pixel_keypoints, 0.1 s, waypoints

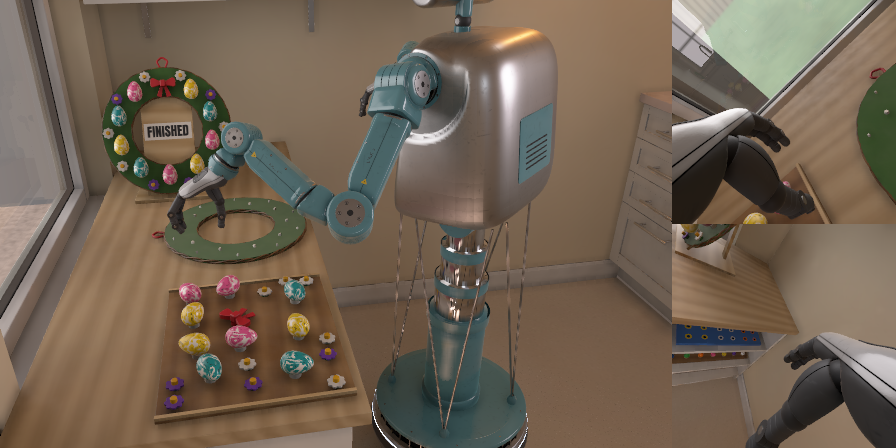R 130 -341 1851, 1 90 44, -77 -28 58, 96, tips 15 -12 123, 21 106 124, 4 106 125. L -297 0 1293, 1 89 45, 98 -8 15, 69, tips 15 -4 124, 24 -87 126, 6 -90 125. Base. Camera 719, -1 -90 -44

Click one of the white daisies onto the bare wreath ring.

R541281500 L392455484412528484383533485t500485500i500510500m500516500
